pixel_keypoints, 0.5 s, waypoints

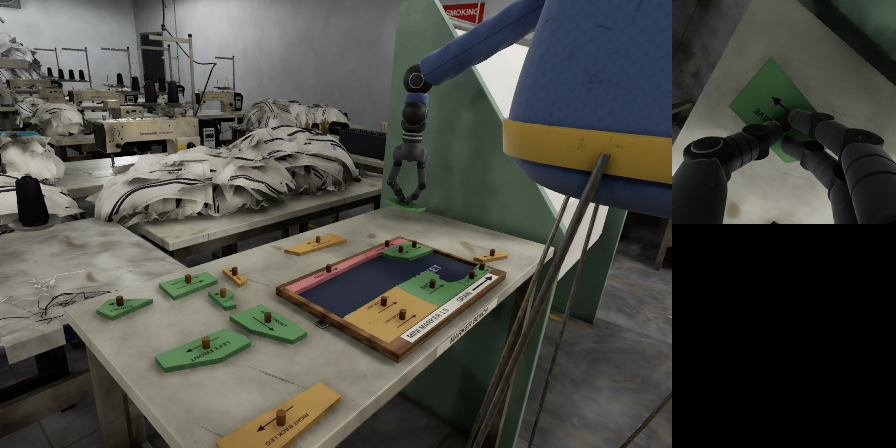R 226 -89 1351, -5 94 33, 98 11 -15, 1, tips 0 -13 176, 15 14 179, -15 8 177. Base. Camera 427, 5 -94 -33

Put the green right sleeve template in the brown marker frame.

R577399450571456452574457451t500503499i500495498m500500500
